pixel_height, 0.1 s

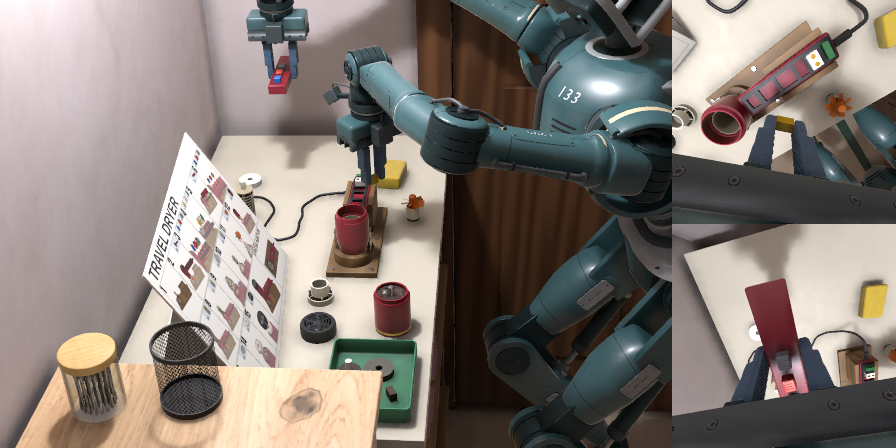R -161 850 1916, 0 100 1, 99 0 -13, 34. L 2 938 1648, 0 100 1, 82 -1 57, 19. Base. Camera 1077, -4 53 85, 100 7 0

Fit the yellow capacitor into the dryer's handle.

R282070227500500500490 L364167137500546501495 B500500500
